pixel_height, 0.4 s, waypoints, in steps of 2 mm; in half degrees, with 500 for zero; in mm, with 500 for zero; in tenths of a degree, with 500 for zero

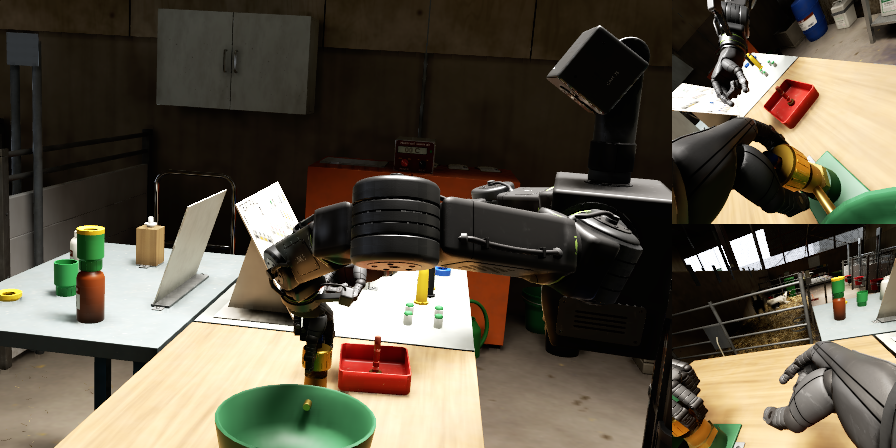R 24 378 1301, -28 57 -77, -94 0 34, 19, tips 13 17 105, 13 62 106, 5 37 62, -9 34 55, -18 33 50. L -5 423 1119, -1 100 -1, -27 -2 -96, 52, tips 12 -7 105, 20 -72 105, 5 -72 105, -8 -34 55, -18 -33 50. Base. Camera 1339, 1 18 98, 100 -6 0

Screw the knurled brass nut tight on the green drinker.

R335298480500500500499t500500500i500500500m500500500l500500500 L317356459501421499499t500500500i500500500m500500500r500500499l500500500 B500500500
